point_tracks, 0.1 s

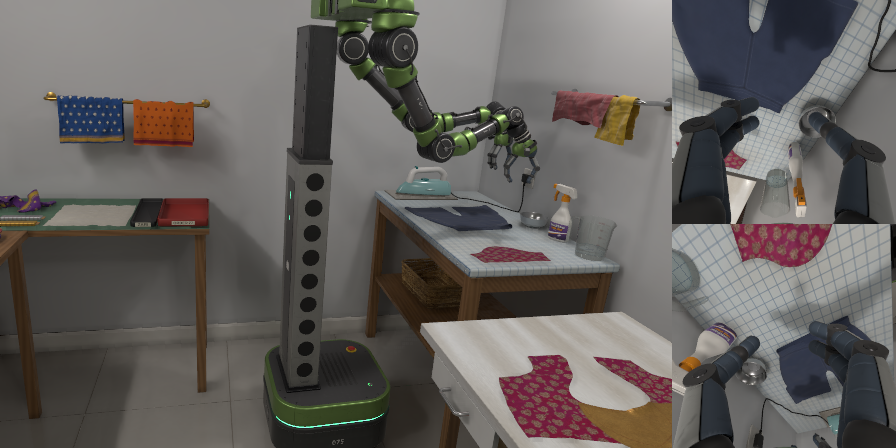R 700 -173 1970, -6 95 30, -99 -9 10, 54, tips 0 -36 145, 12 35 147, -12 35 147. L 710 -256 2239, -6 95 30, 86 -10 49, 55, tips 0 37 145, 12 -35 147, -12 -35 147. Base. Camera 1478, 6 -95 -30
0: (523.8, 146.3, 1.935)
1: (528.5, 178.5, 1.966)
2: (508.6, 176.9, 1.974)
3: (0.000, -0.036, 0.145)
4: (0.012, 0.035, 0.147)
5: (-0.012, 0.035, 0.147)
10: (503.2, 136.3, 2.203)
11: (504.8, 163.7, 2.258)
12: (492.6, 164.4, 2.221)
13: (0.000, 0.037, 0.145)
14: (0.012, -0.035, 0.147)
15: (-0.012, -0.035, 0.147)
base: (0.000, 0.000, 0.000)

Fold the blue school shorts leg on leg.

0: (523.7, 146.2, 1.935)
1: (528.5, 178.4, 1.967)
2: (508.4, 176.8, 1.975)
3: (0.000, -0.037, 0.145)
10: (503.2, 136.4, 2.204)
11: (504.7, 163.7, 2.259)
12: (492.5, 164.4, 2.222)
14: (0.012, -0.036, 0.147)
15: (-0.012, -0.036, 0.147)
base: (0.020, 0.054, -0.010)
